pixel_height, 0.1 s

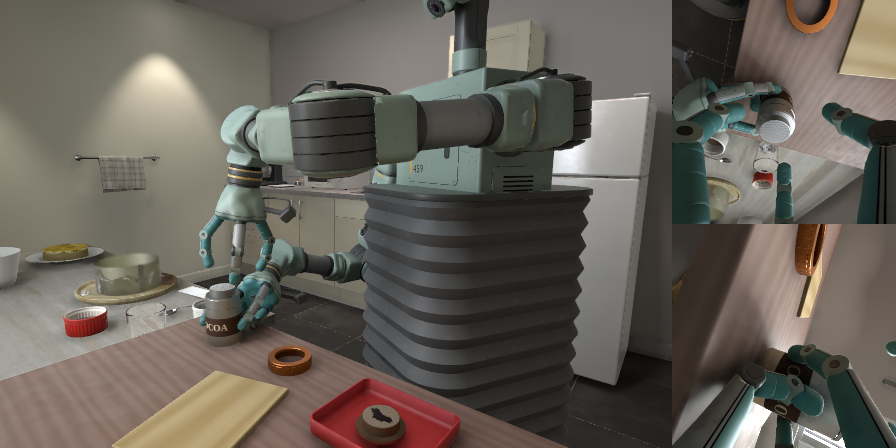R -181 316 731, -17 34 -92, -38 -89 -26, 57, tips 0 26 103, 9 8 148, -61 35 147. L -182 191 708, -15 99 3, 22 6 -97, 89, tips 0 52 146, 45 -26 146, -46 -26 146. Base. Camera 341, 0 16 99, 100 0 0

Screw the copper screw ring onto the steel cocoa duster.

R240327025500500500485t500500502i491501496m510494502 L256276141500499505499t500500500i500500500m500500500 B500500500
